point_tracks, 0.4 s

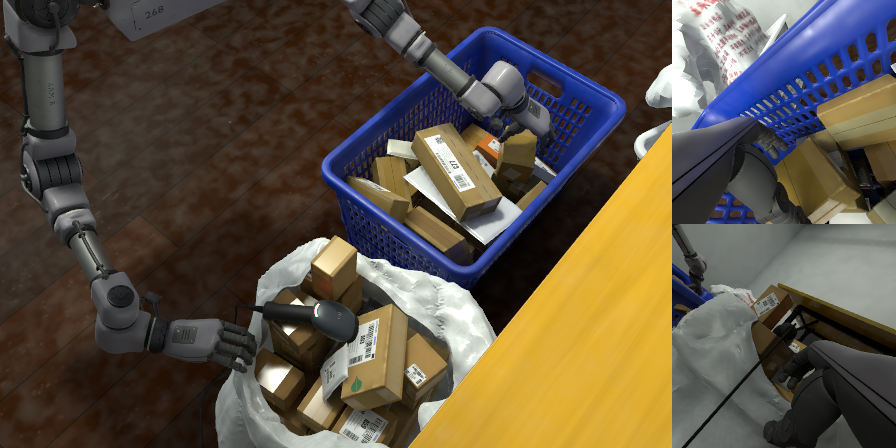R -184 237 1292, 60 51 61, 79 -31 -52, 51, tips 15 13 124, 23 79 125, 5 79 125, -14 78 121, -35 80 110. L 460 -198 1697, -3 41 91, -97 -24 8, 84, tips 15 6 125, 25 -95 127, 5 -93 126, -15 -92 122, -37 -90 109. Base. Camera 1551, 0 -55 -84
0: (189.8, 322.7, 1.218)
1: (223.4, 353.8, 1.310)
2: (250.7, 345.6, 1.273)
3: (0.015, 0.013, 0.124)
4: (0.023, 0.079, 0.125)
5: (0.005, 0.079, 0.125)
6: (-0.014, 0.078, 0.121)
7: (-0.035, 0.080, 0.110)
10: (536.8, 115.5, 1.588)
11: (501.4, 137.7, 1.701)
12: (543.5, 147.5, 1.693)
13: (0.015, 0.006, 0.125)
14: (0.025, -0.095, 0.127)
15: (0.005, -0.093, 0.126)
16: (-0.015, -0.092, 0.122)
17: (-0.037, -0.090, 0.109)
base: (0.000, 0.000, 0.000)

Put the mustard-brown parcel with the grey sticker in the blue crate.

0: (186.3, 315.1, 1.192)
1: (220.8, 347.4, 1.284)
2: (248.5, 338.8, 1.247)
3: (0.015, 0.014, 0.125)
4: (0.023, 0.080, 0.125)
6: (-0.013, 0.079, 0.121)
10: (546.7, 88.1, 1.515)
11: (506.4, 112.7, 1.628)
12: (555.2, 124.0, 1.620)
13: (0.015, 0.011, 0.123)
14: (0.026, -0.105, 0.125)
15: (0.005, -0.106, 0.125)
16: (-0.016, -0.106, 0.122)
17: (-0.039, -0.102, 0.104)
